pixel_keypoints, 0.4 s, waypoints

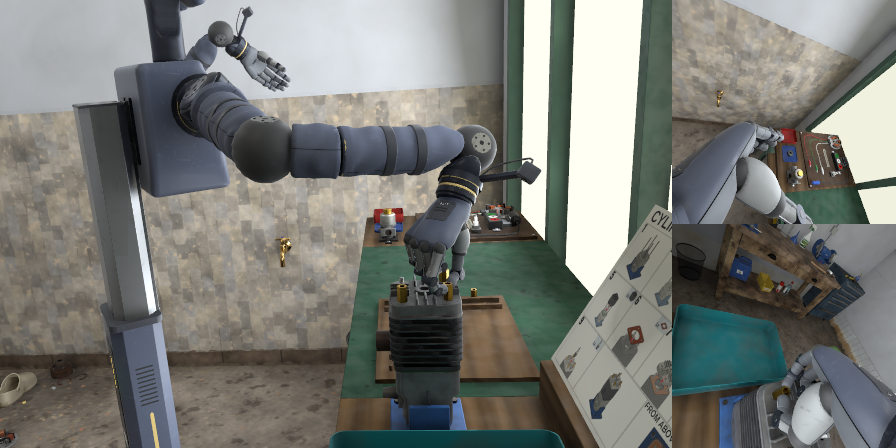R 159 101 868, 7 96 25, -67 23 -71, 2, tips 17 34 106, 18 58 108, 7 45 63, -10 43 56, -22 42 51. L -157 -453 1813, 85 52 -4, -1 -6 -100, 96, tips 15 12 123, 21 -106 124, 4 -106 125, -13 -107 122, -28 -104 102. Base. Camera 576, -7 -96 -26

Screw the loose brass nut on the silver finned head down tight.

R607483499611599498606605501t500500500i500500500m500500500r500499500l500500500 L415247500 B500500500
